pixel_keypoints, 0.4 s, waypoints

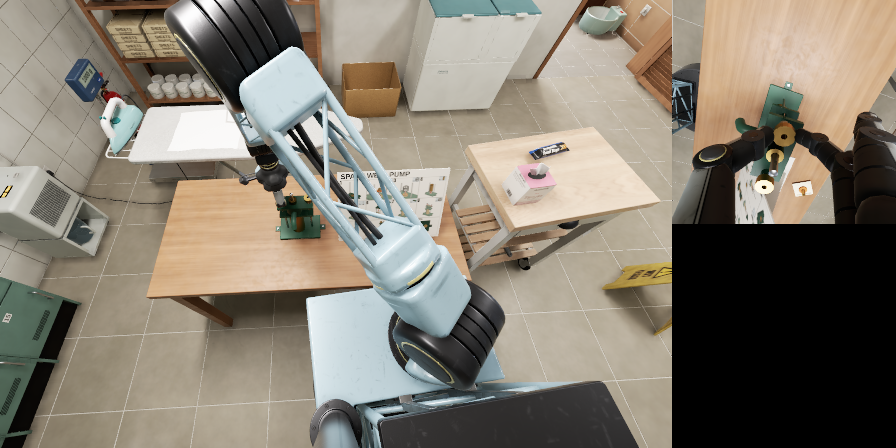R -203 -96 1022, 0 49 87, -32 -83 46, 24, tips 0 -25 175, 30 103 174, 0 23 178, -30 99 175. Base. Camera 1880, 0 -49 -87

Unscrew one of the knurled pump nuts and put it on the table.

R436427499447465500437451499t500499500i500501500m500501501r500500500 B500500500
